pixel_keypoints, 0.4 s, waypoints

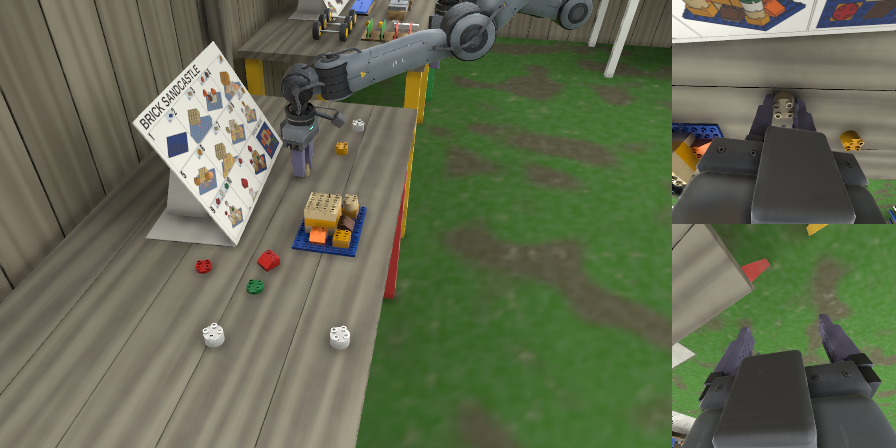R 303 -476 1446, 0 79 62, 53 -53 67, 94. L -80 -137 1207, 0 79 62, 36 -57 73, 30. Base. Camera 660, 0 -79 -62

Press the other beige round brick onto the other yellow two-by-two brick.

R609187500 L465335483468401475465408493 B500500500
